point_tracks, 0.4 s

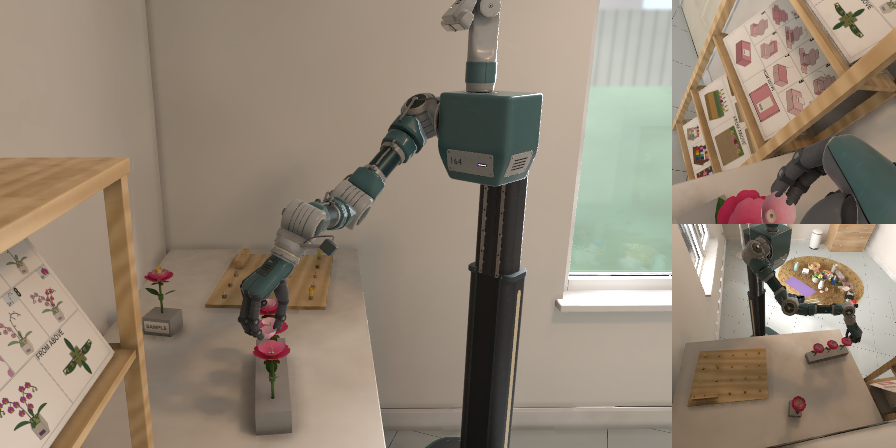R -133 203 1177, 0 96 28, -75 19 -63, 29, tips 14 25 124, 24 69 125, 7 69 125, -11 42 56, -22 42 51. Base. Camera 727, 0 -96 -28
0: (264.4, 269.6, 1.144)
1: (277.0, 323.9, 1.193)
2: (256.0, 331.4, 1.162)
3: (0.014, 0.025, 0.124)
4: (0.024, 0.069, 0.125)
5: (0.007, 0.069, 0.125)
6: (-0.011, 0.042, 0.056)
7: (-0.022, 0.042, 0.051)
base: (0.000, 0.000, 0.000)

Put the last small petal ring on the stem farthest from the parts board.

0: (264.4, 270.3, 1.146)
1: (273.8, 325.9, 1.190)
2: (259.0, 331.0, 1.168)
3: (0.015, 0.033, 0.122)
4: (0.023, 0.066, 0.124)
5: (0.007, 0.066, 0.124)
